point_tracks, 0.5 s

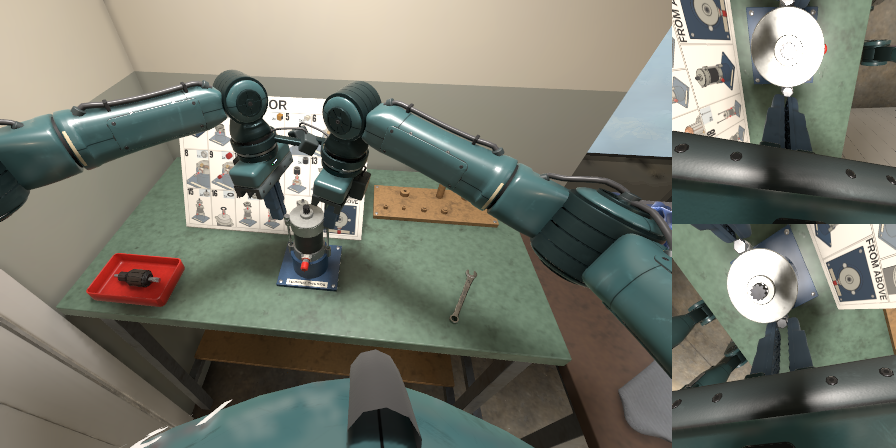R -7 -10 561, -14 65 74, 35 -67 65, 10. L -106 -24 572, 13 73 67, -34 67 -66, 2. Base. Head 6 46. Camera 1398, 0 -70 -72
0: (341.1, 164.1, 0.472)
1: (327.8, 222.8, 0.551)
2: (333.9, 211.7, 0.571)
10: (258.0, 152.4, 0.491)
11: (274.4, 214.0, 0.565)
12: (280.0, 206.2, 0.579)
base: (0.000, 0.000, 0.000)
head: (0.106, 0.799)

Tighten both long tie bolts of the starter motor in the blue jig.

0: (345.0, 160.3, 0.466)
1: (329.4, 223.5, 0.540)
2: (338.4, 206.0, 0.571)
10: (255.2, 148.6, 0.486)
11: (269.0, 215.8, 0.551)
12: (280.9, 199.2, 0.582)
head: (0.105, 0.796)
